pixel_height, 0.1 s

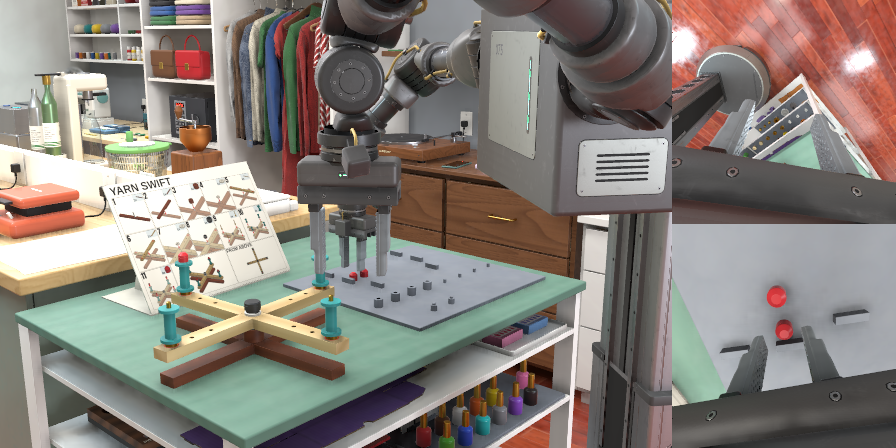R 33 550 1833, 0 100 0, 75 0 -66, 37. L 13 265 885, 0 100 0, -99 0 16, 60. Base. Camera 600, 0 24 97, 100 1 0

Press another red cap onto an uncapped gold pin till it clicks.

R352265045 L350262335 B500500500
